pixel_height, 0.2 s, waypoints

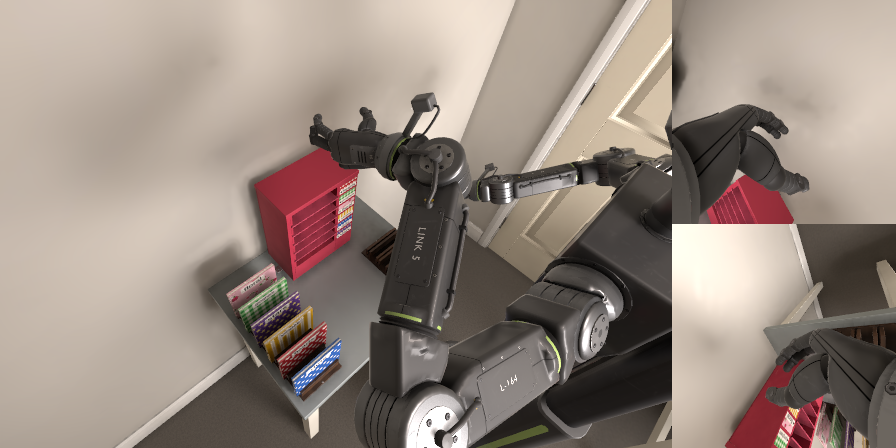R 344 844 813, -91 -14 38, -10 99 11, 29, tips 13 18 105, 20 61 106, 5 60 105, -8 33 55, -18 32 50. L 22 364 487, -17 18 97, 97 -16 20, 61, tips 13 -2 105, 20 -75 105, 5 -77 105, -9 -34 55, -18 -33 50. Base. Camera 1076, 3 80 60, 100 -4 0

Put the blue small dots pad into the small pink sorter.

R433182232t500500499i500500500m500500500l500500500 L326148657477512509482t500491500i500507500m500512500r500500501l501500500
